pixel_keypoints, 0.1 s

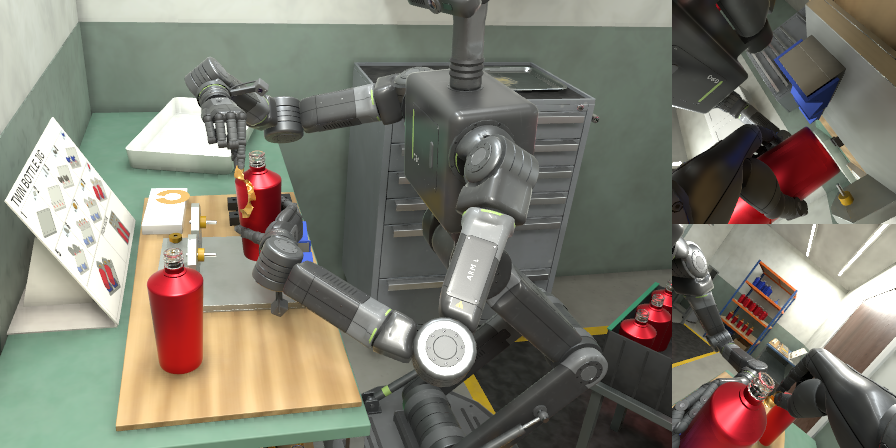R -177 -112 1230, 16 98 -10, 32 -15 -94, 0, tips 14 41 125, 16 53 126, 6 44 68, -10 41 61, -21 40 55. L -147 -3 1322, -66 -29 69, -75 26 -61, 70, tips 17 0 125, 21 -84 126, 5 -85 126, -12 -85 122, -26 -88 109. Base. Camera 762, 5 -89 -46

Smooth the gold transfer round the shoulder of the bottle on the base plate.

R391315508400410509402407509t501506498i501494498m500500500r500500500l500500500 L463523499409503503440488496t495445489i498530494m500517497r500508500l501502501 B500500500
